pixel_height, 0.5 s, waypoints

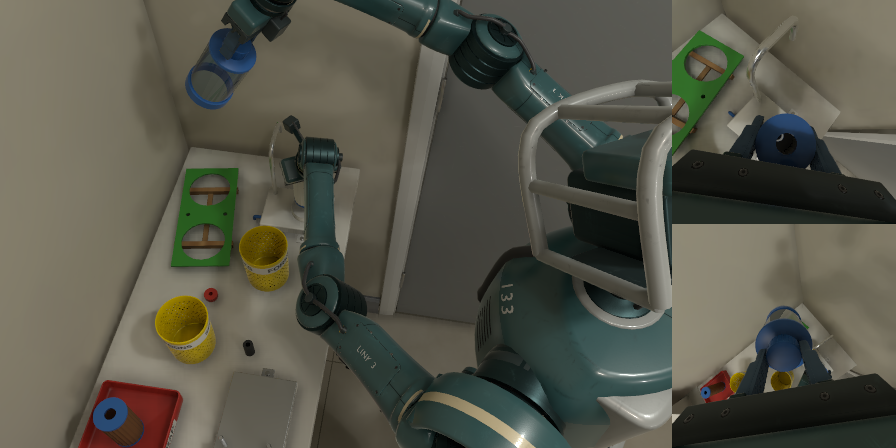R -155 622 777, -49 85 22, 56 11 82, 43. L -60 964 782, -16 86 49, 95 0 32, 55. Base. Camera 1106, 1 83 56, 100 -1 0

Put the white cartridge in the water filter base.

R237042484500500500490 L303177127500500500492 B500500500
